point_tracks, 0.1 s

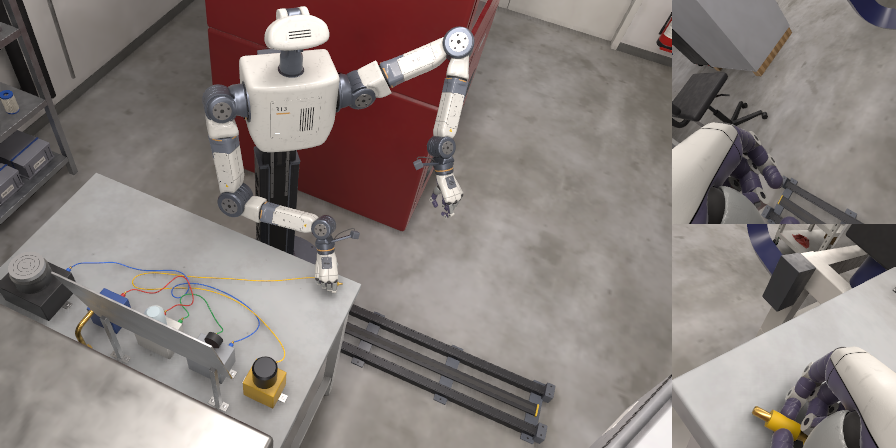R -7 212 1995, 8 62 78, 2 78 -62, 0, tips 18 36 105, 19 57 107, 7 43 70, -10 40 63, -21 40 56. L 345 -42 1938, -17 65 74, -52 -70 50, 14, tips 18 -27 107, 17 -68 108, 7 -44 75, -10 -40 66, -22 -39 60. Base. Camera 1681, 9 -62 -78
0: (329.7, 264.9, 1.901)
1: (332.8, 282.2, 2.001)
2: (332.9, 287.1, 1.989)
3: (0.018, 0.036, 0.105)
4: (0.019, 0.057, 0.107)
5: (0.007, 0.043, 0.070)
6: (-0.010, 0.040, 0.063)
7: (-0.021, 0.040, 0.056)
10: (449.4, 185.3, 1.850)
11: (435.0, 206.9, 1.947)
12: (441.1, 213.9, 1.930)
13: (0.018, -0.027, 0.107)
14: (0.017, -0.068, 0.108)
15: (0.007, -0.044, 0.075)
16: (-0.010, -0.040, 0.066)
17: (-0.022, -0.039, 0.060)
base: (0.000, 0.000, 0.000)

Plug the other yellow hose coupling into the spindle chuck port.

0: (329.8, 264.9, 1.901)
1: (332.9, 282.1, 2.001)
2: (332.9, 287.0, 1.989)
3: (0.021, 0.059, 0.090)
4: (0.023, 0.034, 0.090)
5: (0.007, 0.043, 0.068)
6: (-0.010, 0.040, 0.061)
7: (-0.021, 0.040, 0.054)
10: (449.4, 185.2, 1.850)
11: (435.0, 206.9, 1.947)
12: (441.1, 213.8, 1.930)
16: (-0.010, -0.040, 0.065)
17: (-0.021, -0.039, 0.059)
